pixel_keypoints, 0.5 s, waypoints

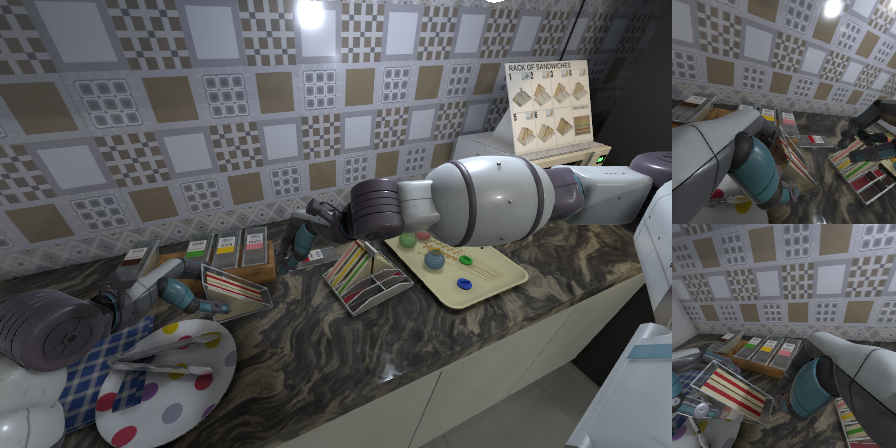R -111 81 579, -55 77 31, -33 -54 77, 0, tips 21 42 153, 24 72 155, 8 54 93. L -239 145 559, 67 41 61, 38 52 -76, 51, tips 22 -22 153, 30 -94 155, 5 -94 154. Base. Head -34 35. Camera 595, 0 -82 -57

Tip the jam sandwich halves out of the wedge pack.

R475501512443566507442559499t500502500i500501500m500500500 L322576496384617508383588488t504462490i499527494m500514496 B500500500
